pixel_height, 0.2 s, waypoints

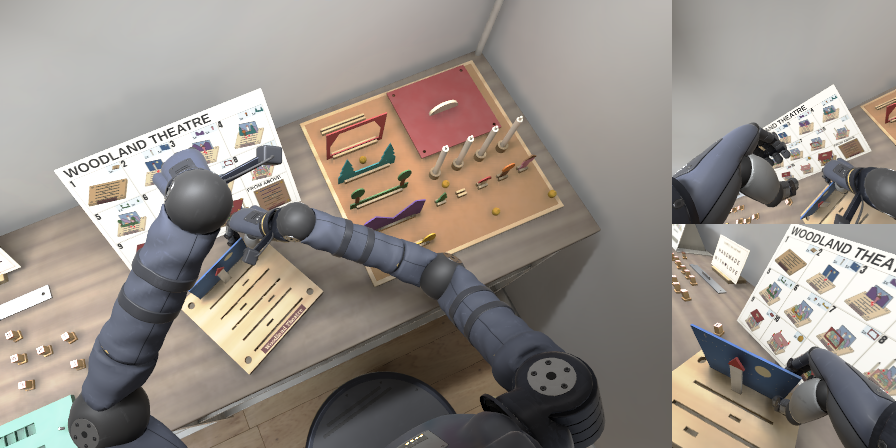R -208 1017 307, -22 94 -25, -78 -2 62, 11, tips 15 34 124, 24 60 125, 6 60 125, -10 40 66, -22 39 60. L -201 698 300, 0 100 0, 56 0 -83, 30, tips 15 -24 124, 21 -69 126, 4 -69 125, -12 -70 122, -27 -72 109. Base. Camera 1083, 0 94 33, 100 0 0

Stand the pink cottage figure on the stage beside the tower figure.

R239241098501502499506t500497500i500503500m500503500r500500500l500500500 L208192385500500500499t500500500i500500500m500500500r500500500l500500500 B500500500
